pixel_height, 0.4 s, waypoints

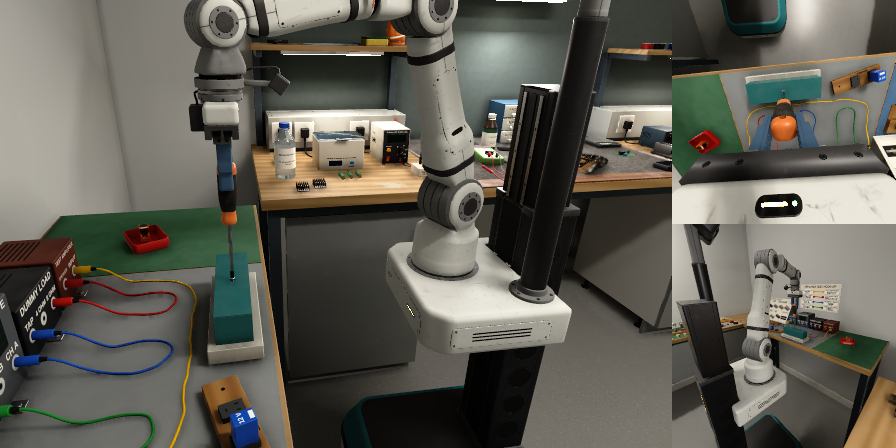R -167 217 678, -1 100 0, 20 0 -98, 31. Base. Camera 481, 1 39 92, 100 -2 0

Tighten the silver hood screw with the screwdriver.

R225181259500607499490
